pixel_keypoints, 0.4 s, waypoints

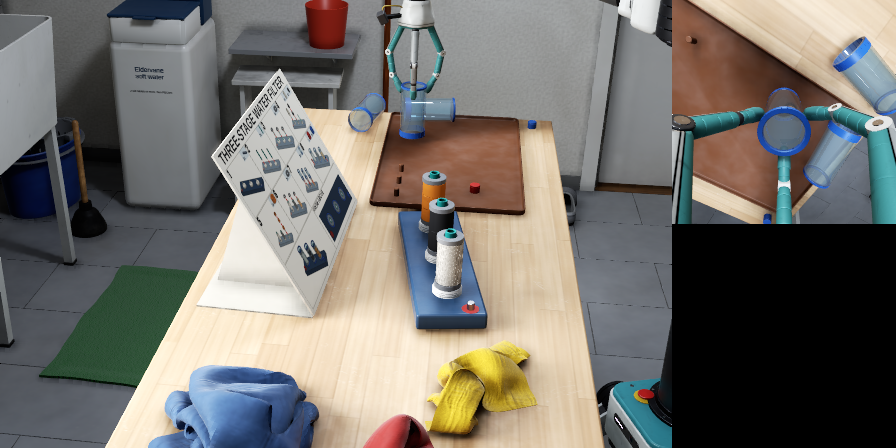R 171 -294 2113, 0 89 45, 10 -45 89, 50, tips 0 -31 199, 27 16 199, -27 16 199. Base. Camera 1642, 0 -89 -46

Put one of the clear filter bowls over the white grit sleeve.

R586200421589293426579280420t500512498i482489495m518490495 B500500500
